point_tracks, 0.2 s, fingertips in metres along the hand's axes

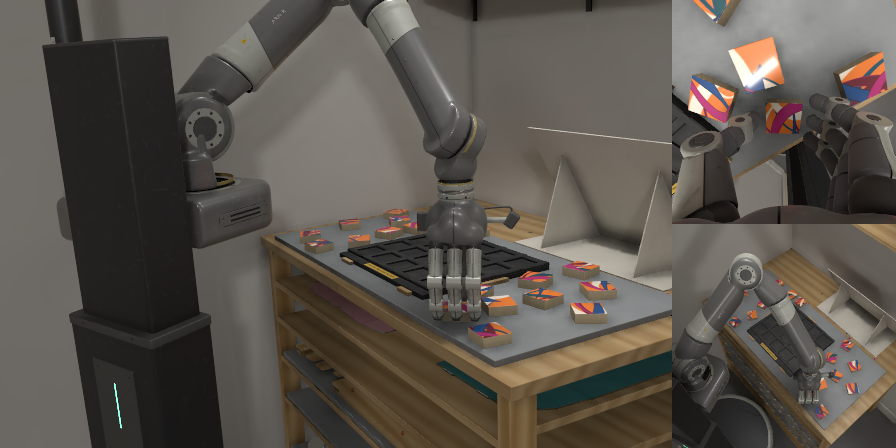R 208 128 1246, 6 97 22, -24 23 -94, 61, tips 0 -43 176, 30 41 178, 0 41 178, -30 41 178. Base. Camera 482, -6 -97 -24
0: (455.6, 229.4, 1.220)
1: (459.2, 290.6, 1.284)
2: (455.2, 306.0, 1.207)
3 thumb: (0.000, -0.043, 0.176)
4 index: (0.030, 0.041, 0.178)
5 middle: (0.000, 0.041, 0.178)
6 ring: (-0.030, 0.041, 0.178)
base: (0.000, 0.000, 0.000)

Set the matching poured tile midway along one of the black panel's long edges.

0: (455.6, 231.5, 1.220)
1: (459.3, 292.5, 1.285)
2: (455.3, 308.1, 1.208)
3 thumb: (0.000, -0.044, 0.176)
4 index: (0.030, 0.042, 0.178)
5 middle: (0.000, 0.042, 0.178)
6 ring: (-0.030, 0.042, 0.178)
